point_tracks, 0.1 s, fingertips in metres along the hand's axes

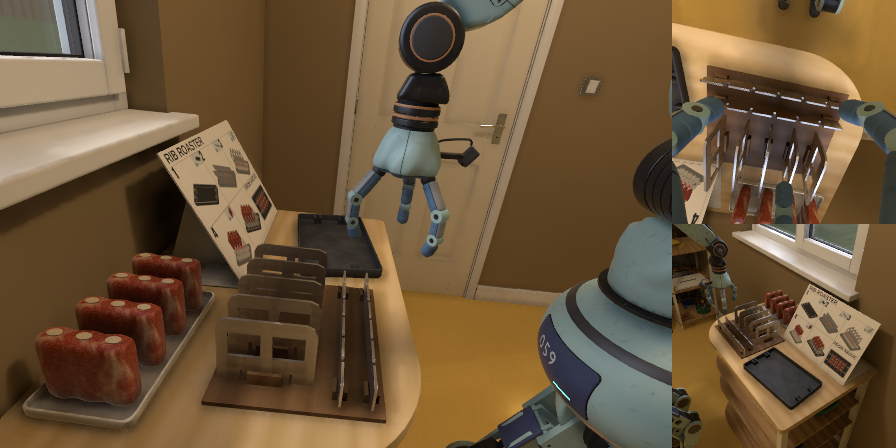R 88 9 533, -10 91 40, -34 35 -87, 106, tips 0 -64 147, 51 30 147, -51 30 147. Base. Camera 435, 10 -91 -40
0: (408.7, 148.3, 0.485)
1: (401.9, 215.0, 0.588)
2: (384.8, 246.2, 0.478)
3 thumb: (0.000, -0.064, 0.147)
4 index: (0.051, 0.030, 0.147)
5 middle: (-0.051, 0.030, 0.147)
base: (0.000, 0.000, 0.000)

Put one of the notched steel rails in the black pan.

0: (406.1, 158.4, 0.491)
1: (403.0, 225.6, 0.585)
2: (377.6, 250.7, 0.495)
3 thumb: (0.000, -0.057, 0.147)
4 index: (0.041, 0.024, 0.147)
5 middle: (-0.041, 0.024, 0.147)
